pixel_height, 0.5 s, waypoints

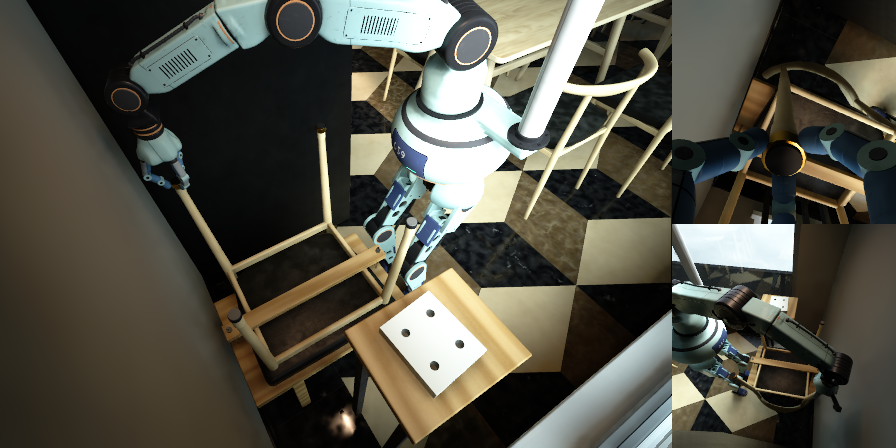R -411 635 631, 0 100 0, 91 0 42, 26, tips 0 -21 146, 18 10 146, -18 10 146. Base. Camera 740, -2 79 61, 100 2 0

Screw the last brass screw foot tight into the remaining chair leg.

R175180106500414500509t500495500i504502500m497502500 B500500500
